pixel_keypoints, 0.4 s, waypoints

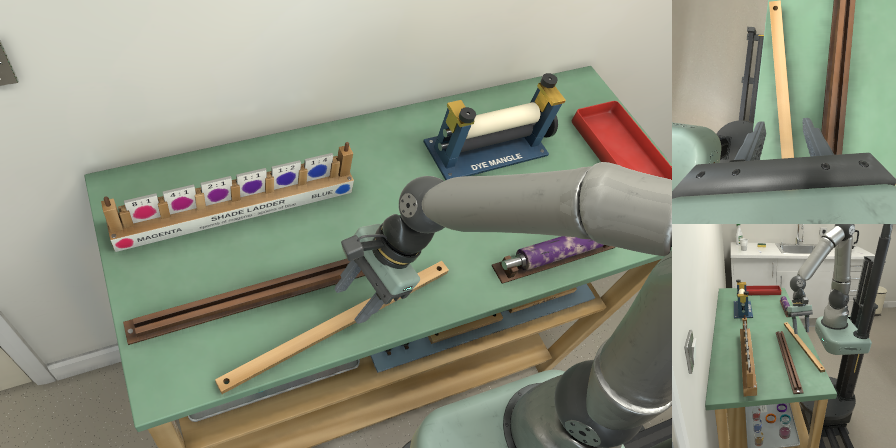R 27 120 965, -43 66 62, -52 -74 42, 50. Base. Camera 940, 10 -55 -83

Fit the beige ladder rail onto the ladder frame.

R539574545 B500500500
